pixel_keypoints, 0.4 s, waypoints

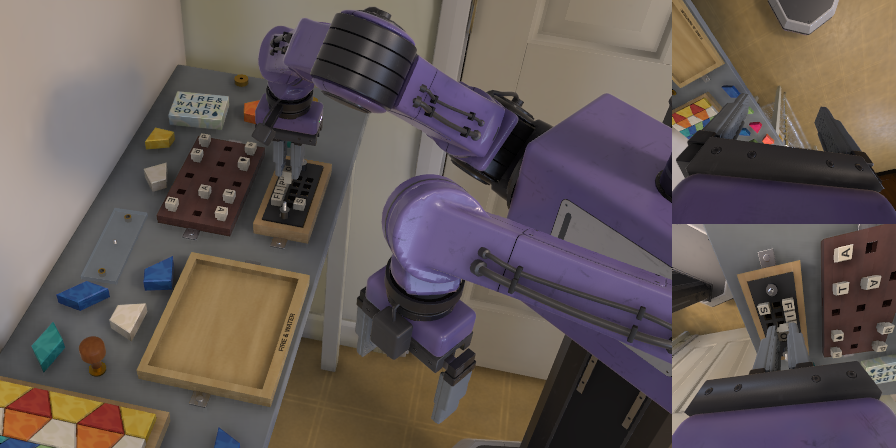R -76 -91 1334, -5 70 71, -98 -19 11, 15. L 71 149 833, -5 70 71, 68 55 -49, 94. Camera 973, 5 -70 -71

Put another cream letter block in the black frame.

R467351504472440504459437503 L583606500611776500530668499
